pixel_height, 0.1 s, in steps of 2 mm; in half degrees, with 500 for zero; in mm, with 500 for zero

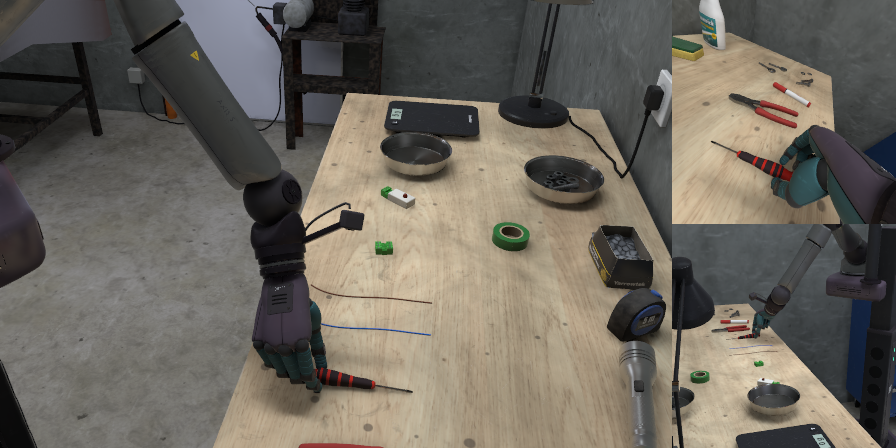R -19 610 558, 31 95 -5, -15 0 -99, 10, tips 15 29 124, 15 65 125, 6 43 74, -10 40 66, -21 39 60. Camera 1526, 0 56 83, 100 -1 0

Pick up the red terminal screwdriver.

R317372458500500500495t500504500i500495500m500500500r500500499l501500500
